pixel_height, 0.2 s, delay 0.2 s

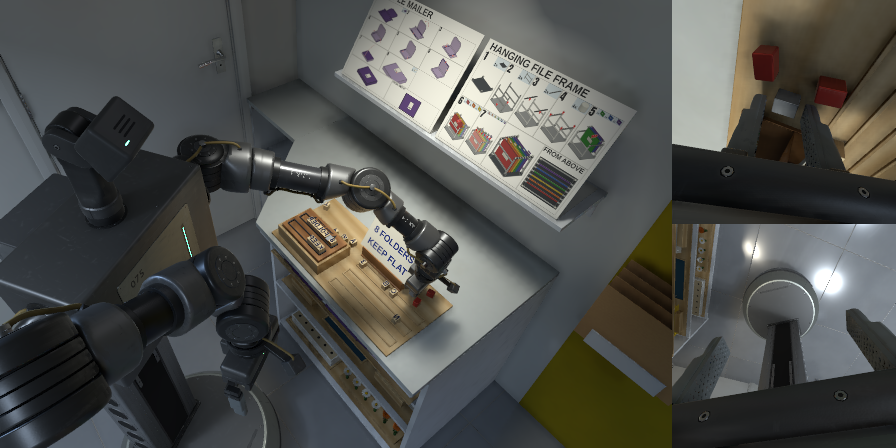R -111 789 373, 0 100 0, -33 0 -94, 110. L 281 1188 846, -1 96 26, -73 17 -67, 34. Camera 1223, 2 73 68, 100 -3 0

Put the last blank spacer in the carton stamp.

R256375434 L416288031500500500483
